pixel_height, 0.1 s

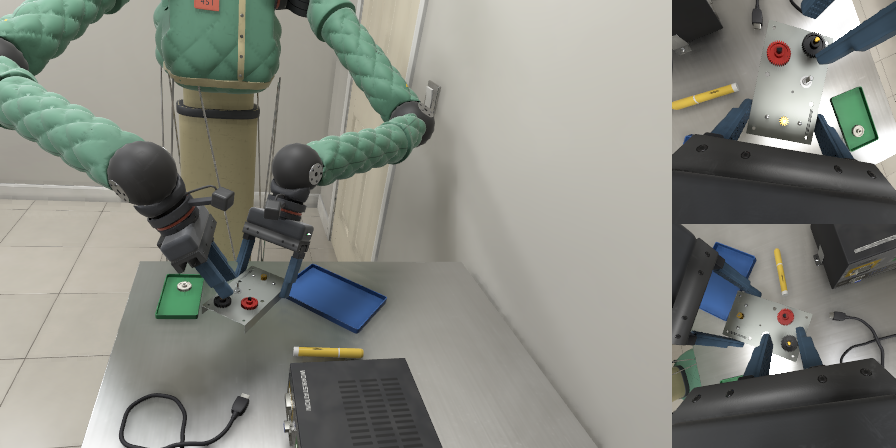R -120 451 607, 54 84 5, 9 0 -100, 34. L -69 496 679, -19 90 -40, -90 0 43, 84. Camera 594, 6 47 88, 99 -12 0

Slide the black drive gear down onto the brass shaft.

R220271161500500500500 L253276097500475500485
